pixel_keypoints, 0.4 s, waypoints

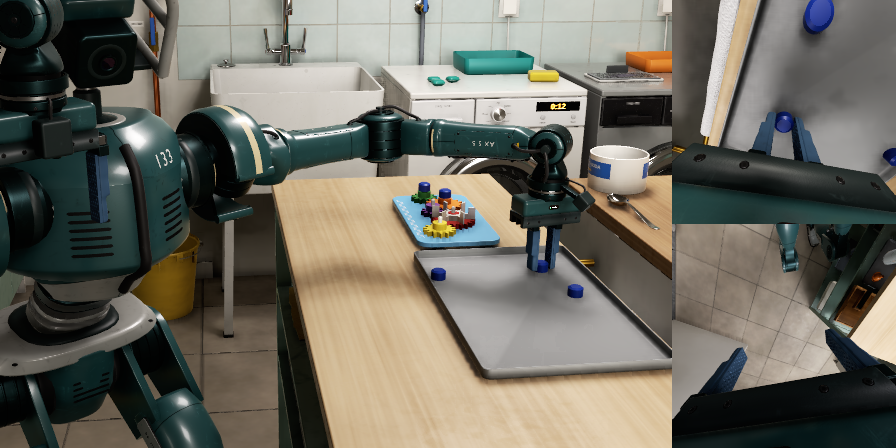R -298 -2 964, 0 95 32, 74 -21 64, 110. L 356 65 1629, -1 95 32, -94 10 -31, 24. Base. Camera 603, 0 -95 -32

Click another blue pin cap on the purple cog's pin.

R200324500 L706410496696512498705510494 B500500500
